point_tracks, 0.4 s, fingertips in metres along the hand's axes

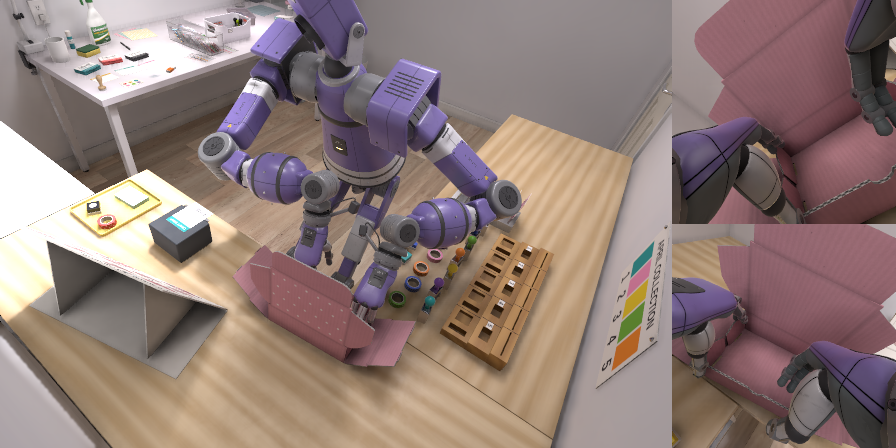R -33 116 957, 21 60 78, -49 75 -45, 43, tips 15 18 124, 24 76 125, 6 76 125, -10 40 66. L 56 215 904, -15 80 59, 42 -49 76, 96, tips 15 11 123, 24 -106 124, 6 -105 125, -10 -40 66. Base. Camera 838, 9 -72 -69
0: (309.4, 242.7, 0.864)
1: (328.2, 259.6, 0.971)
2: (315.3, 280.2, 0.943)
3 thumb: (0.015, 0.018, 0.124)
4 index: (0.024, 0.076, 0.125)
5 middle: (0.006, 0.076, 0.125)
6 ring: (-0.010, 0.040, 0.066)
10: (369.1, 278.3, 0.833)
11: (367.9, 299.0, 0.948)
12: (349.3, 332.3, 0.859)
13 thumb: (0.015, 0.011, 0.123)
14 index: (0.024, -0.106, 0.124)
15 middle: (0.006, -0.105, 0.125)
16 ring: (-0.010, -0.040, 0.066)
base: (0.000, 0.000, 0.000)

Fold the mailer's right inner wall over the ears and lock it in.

0: (288.6, 216.5, 0.842)
1: (303.2, 239.7, 0.951)
2: (295.0, 260.6, 0.911)
10: (368.8, 280.7, 0.835)
11: (367.2, 301.4, 0.948)
12: (350.1, 332.8, 0.867)
13 thumb: (0.016, 0.008, 0.124)
14 index: (0.023, -0.105, 0.125)
15 middle: (0.006, -0.101, 0.127)
